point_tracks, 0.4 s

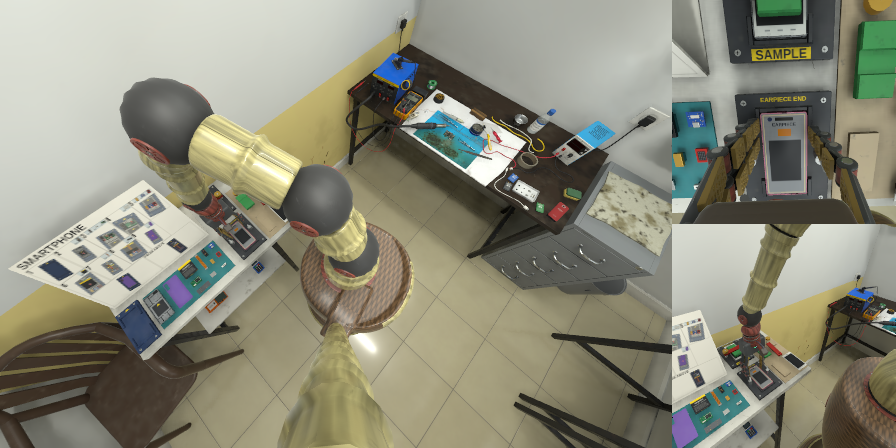R -422 19 934, -1 36 93, 69 -68 26, 65. Camera 1736, 0 -36 -93
0: (220.2, 216.4, 0.822)
1: (225.4, 234.6, 0.923)
2: (241.9, 220.6, 0.946)

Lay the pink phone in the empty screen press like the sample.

0: (221.4, 209.7, 0.798)
1: (226.3, 229.4, 0.898)
2: (243.8, 214.7, 0.922)
